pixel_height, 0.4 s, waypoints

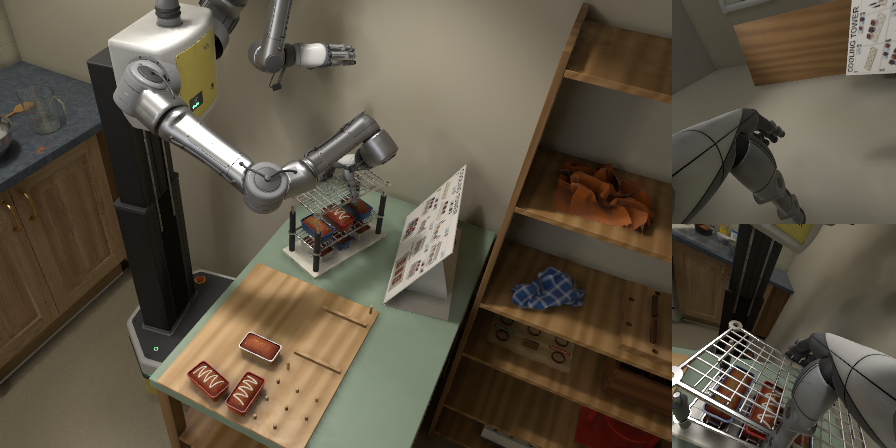R 73 1008 1299, -9 99 -5, -63 -2 77, 104, tips 8 -14 130, 26 119 130, 7 120 131, -11 120 127. L 42 730 1574, 53 37 76, -84 35 42, 104, tips 9 10 133, 25 -112 135, 6 -113 135, -11 -113 131. Camera 1245, 4 66 75, 100 -7 0

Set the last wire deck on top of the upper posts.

R336193220500495499499t499518503i499489503m500494501r500498500 L333061515
